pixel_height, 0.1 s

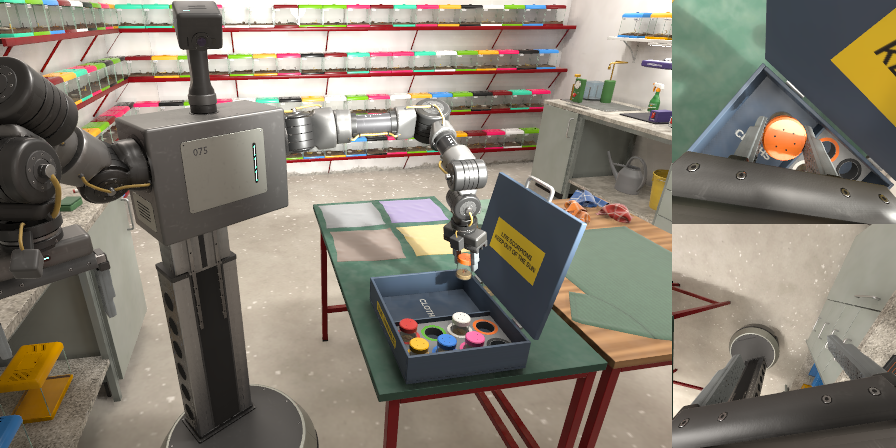R -355 359 470, 0 100 0, -73 0 -68, 110. L 370 639 1121, 20 97 16, 63 0 -77, 45. Base. Camera 799, 0 42 91, 100 0 0

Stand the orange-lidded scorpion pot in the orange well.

R059325439 L474271159500508500490 B500500500
